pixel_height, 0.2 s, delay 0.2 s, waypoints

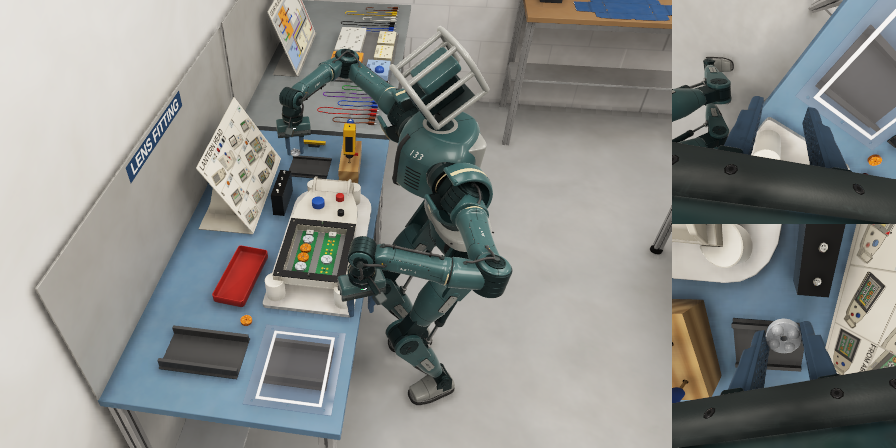R -166 1203 1674, 0 100 1, -99 0 -15, 33. L 39 1190 960, -1 100 1, -97 -1 -26, 41. Base. Camera 1364, -1 68 73, 100 2 0

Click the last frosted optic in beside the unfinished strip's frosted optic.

R301165169499500500467 L360308175500500500500 B500500500
